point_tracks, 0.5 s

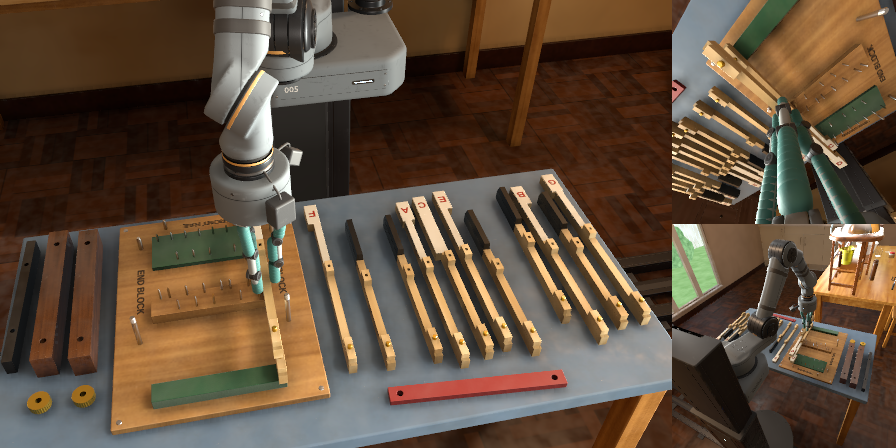R -106 75 997, 1 75 66, -98 14 -14, 20. Base. Camera 840, 0 -74 -67
0: (253.8, 211.8, 0.917)
1: (274.9, 273.0, 1.000)
2: (247.4, 277.1, 0.994)
base: (0.000, 0.000, 0.000)

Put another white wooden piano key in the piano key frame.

0: (237.3, 226.9, 0.929)
1: (256.3, 286.7, 1.011)
2: (234.4, 289.9, 1.006)
